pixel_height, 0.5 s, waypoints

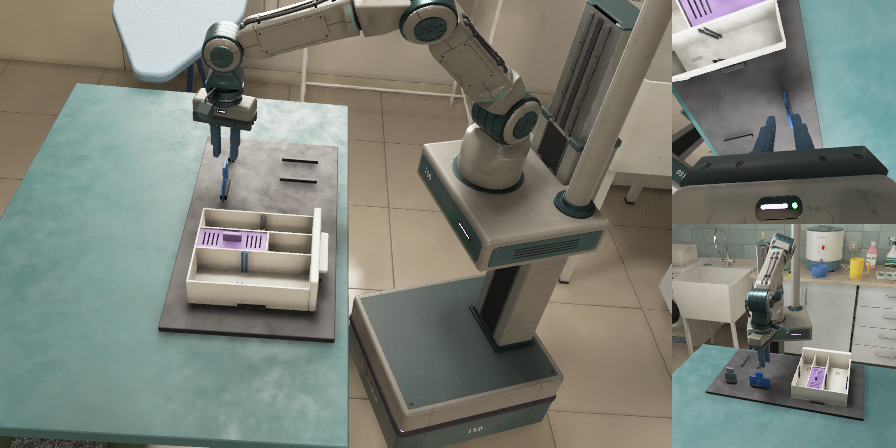R -142 813 1085, 0 100 -1, -98 0 19, 24. Camera 943, 6 67 74, 100 -9 0

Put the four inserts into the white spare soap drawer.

R225149116500481500500
